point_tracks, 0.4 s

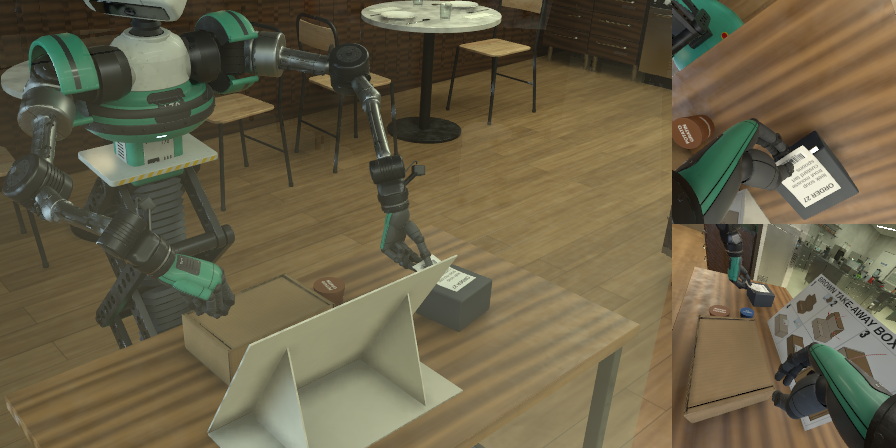R -222 147 1328, 4 76 65, 100 -5 1, 14, tips 15 33 124, 24 61 126, 6 62 125, -10 40 66, -21 39 60. L 192 87 1634, 62 75 -22, 44 -56 -70, 0, tips 15 -39 124, 23 -51 124, 6 -51 124, -9 -40 58, -21 -40 53. Base. Camera 888, 0 -90 -44
0: (196.6, 257.2, 1.249)
1: (197.5, 307.9, 1.328)
2: (216.9, 306.9, 1.328)
3: (0.015, 0.033, 0.124)
4: (0.024, 0.061, 0.126)
5: (0.006, 0.062, 0.125)
6: (-0.010, 0.040, 0.066)
7: (-0.021, 0.039, 0.060)
10: (389.0, 221.3, 1.660)
11: (427.1, 261.1, 1.627)
12: (422.2, 266.0, 1.641)
13: (0.015, -0.039, 0.124)
14: (0.023, -0.051, 0.124)
15: (0.006, -0.051, 0.124)
16: (-0.009, -0.040, 0.058)
17: (-0.021, -0.040, 0.053)
base: (0.000, 0.000, 0.000)

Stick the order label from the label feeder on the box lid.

0: (187.7, 241.8, 1.279)
1: (191.2, 301.1, 1.338)
2: (208.9, 294.1, 1.351)
3: (0.015, 0.032, 0.124)
5: (0.006, 0.061, 0.125)
10: (384.4, 191.9, 1.635)
11: (423.0, 231.8, 1.602)
12: (418.1, 237.0, 1.616)
13: (0.016, -0.051, 0.119)
14: (0.022, -0.047, 0.123)
15: (0.006, -0.045, 0.122)
16: (-0.010, -0.042, 0.057)
17: (-0.021, -0.041, 0.052)
